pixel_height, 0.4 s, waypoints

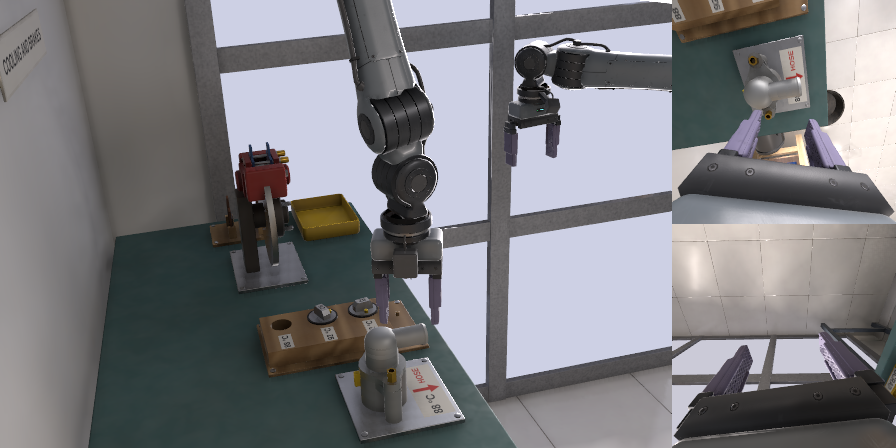R 390 534 1549, 0 100 0, -93 0 -38, 94. L 67 542 924, 0 100 0, 99 0 -15, 61. Base. Camera 715, -3 40 92, 100 7 0

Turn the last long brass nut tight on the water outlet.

R530154180 L422294189500500500511 B500500500
